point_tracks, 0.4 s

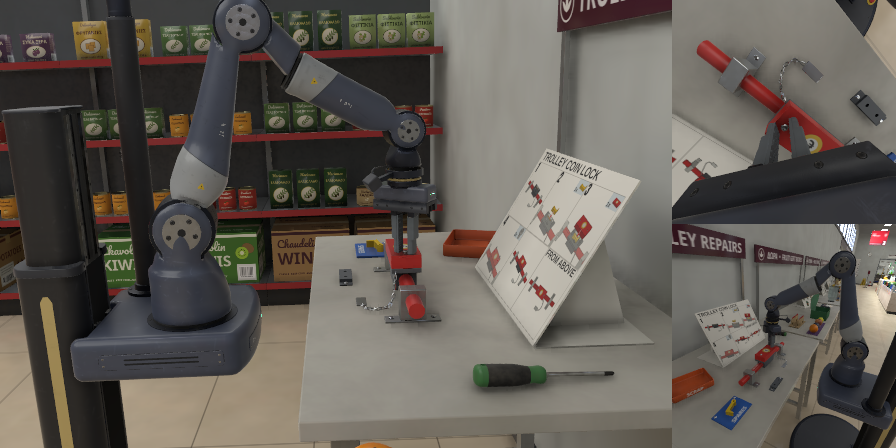R 133 43 1197, 4 97 24, -84 -10 53, 17. Base. Camera 432, -4 -97 -23
0: (403.5, 183.8, 1.168)
1: (413.2, 246.6, 1.187)
2: (395.6, 244.4, 1.207)
base: (0.000, 0.000, 0.000)

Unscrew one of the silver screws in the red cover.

0: (402.9, 183.8, 1.170)
1: (405.4, 248.2, 1.180)
2: (402.6, 243.0, 1.216)
